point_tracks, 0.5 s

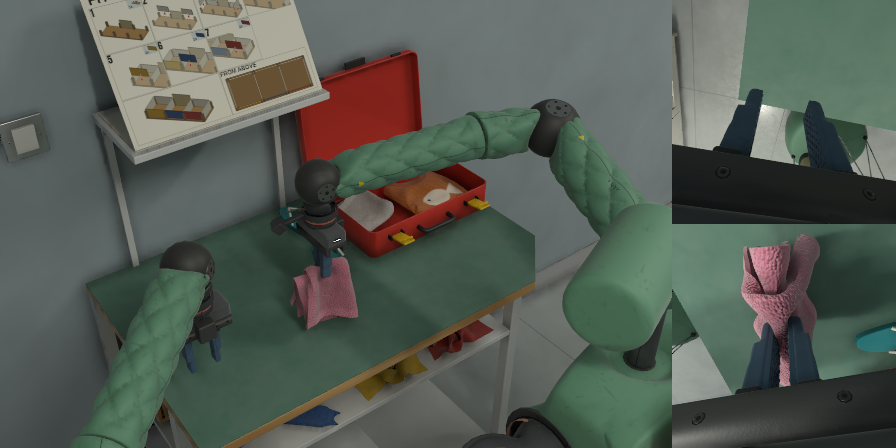R -26 91 1654, 4 81 59, -56 -47 68, 9. L -235 240 1461, 4 81 58, 83 -35 44, 37. Camera 1978, -3 -81 -58
0: (319.3, 219.7, 1.584)
1: (326.1, 271.9, 1.644)
2: (318.1, 264.5, 1.664)
10: (193.6, 307.3, 1.392)
11: (217.1, 351.6, 1.474)
12: (188.2, 365.2, 1.449)

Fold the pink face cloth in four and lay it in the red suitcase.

0: (343.4, 194.1, 1.605)
1: (348.2, 245.8, 1.668)
2: (341.3, 239.8, 1.685)
10: (193.8, 307.0, 1.392)
11: (217.3, 351.3, 1.474)
12: (188.5, 364.9, 1.449)
